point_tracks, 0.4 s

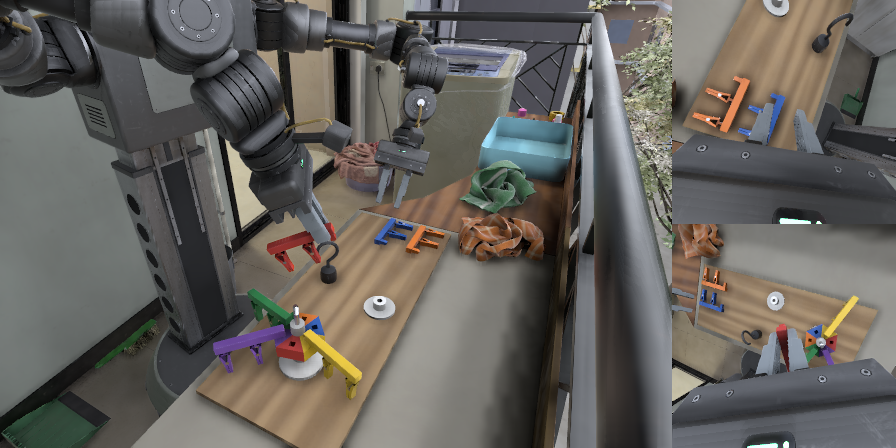R -22 6 551, 39 68 62, 3 67 -74, 12. L 115 -52 873, -29 96 3, -94 -30 18, 30. Camera 525, -3 -85 -53
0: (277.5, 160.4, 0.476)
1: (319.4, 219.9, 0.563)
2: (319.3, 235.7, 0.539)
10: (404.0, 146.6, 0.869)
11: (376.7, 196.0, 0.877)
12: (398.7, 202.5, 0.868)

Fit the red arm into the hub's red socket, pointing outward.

0: (272.9, 177.5, 0.451)
1: (295.6, 252.1, 0.529)
2: (304.5, 258.4, 0.515)
10: (405.6, 159.9, 0.919)
11: (381.8, 207.5, 0.937)
12: (402.0, 212.9, 0.917)
